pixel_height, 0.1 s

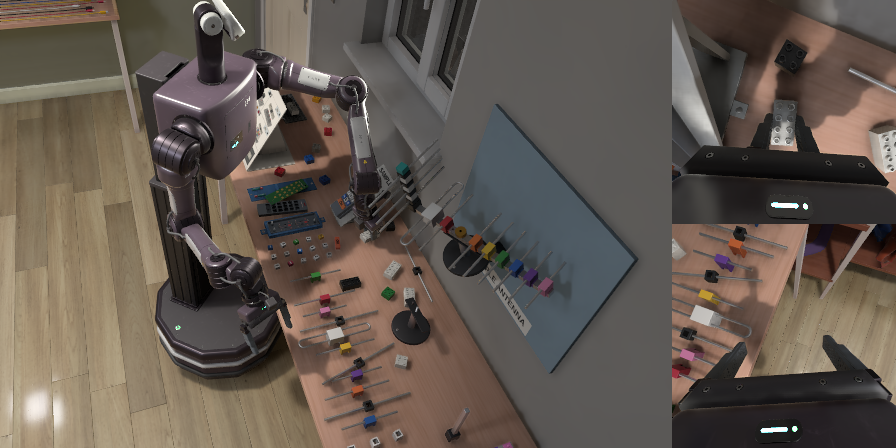R -56 1340 822, 34 88 -34, -71 0 -71, 110. L 246 1426 1303, 22 96 16, 57 0 -82, 30. Base. Camera 1448, 6 73 68, 100 -9 0

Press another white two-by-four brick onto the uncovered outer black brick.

R271335108 L369232022500500500490 B500500500
